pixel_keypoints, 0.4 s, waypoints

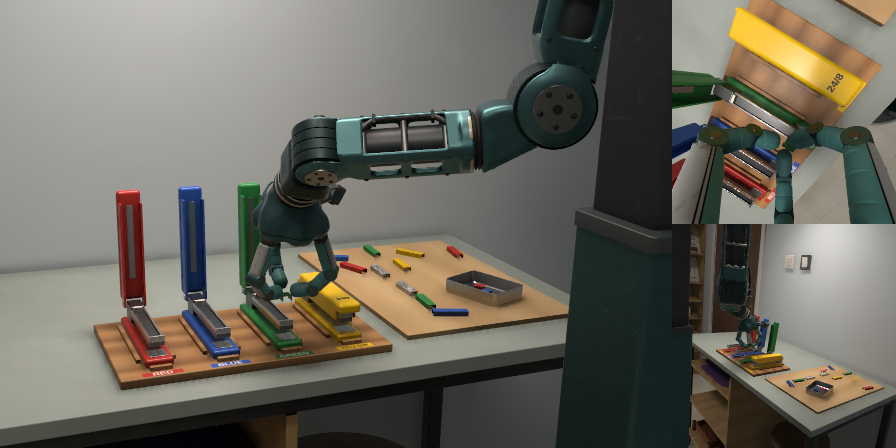R -69 92 1215, -11 89 44, 37 44 -82, 14, tips 0 -14 136, 14 8 136, -14 8 136. Base. Camera 473, 3 -97 -25

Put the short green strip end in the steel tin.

R497436534497547534499562536t500500500i498499500m502499500 B500500500
